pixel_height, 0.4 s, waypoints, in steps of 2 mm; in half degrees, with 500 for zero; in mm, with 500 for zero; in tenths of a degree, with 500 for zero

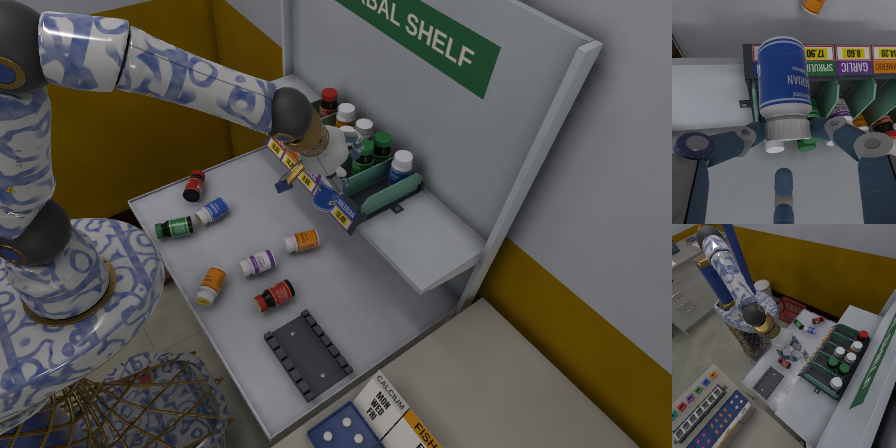R 41 612 668, 35 81 46, -24 -40 88, 48, tips 0 -26 146, 28 17 148, -33 18 147. Base. Camera 1728, 4 76 65, 100 -5 0

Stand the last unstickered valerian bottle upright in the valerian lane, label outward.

R368143568503434491485t500504499i496496499m499501499 B500500500
